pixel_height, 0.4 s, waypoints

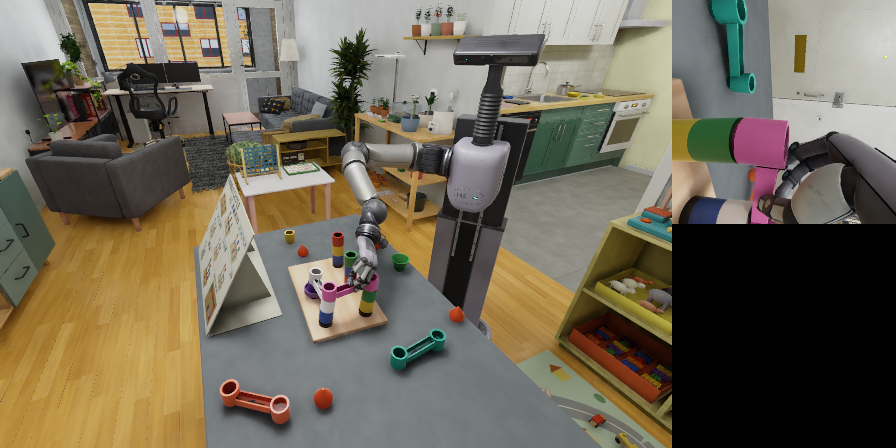R 37 511 609, -59 72 -35, 32 -19 -93, 9, tips 13 26 104, 24 53 106, 5 43 100, -8 36 47. Base. Camera 636, 0 49 87, 100 0 0

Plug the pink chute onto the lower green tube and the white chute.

R349285119501500500491t506521492i493479491m500501500r500500500
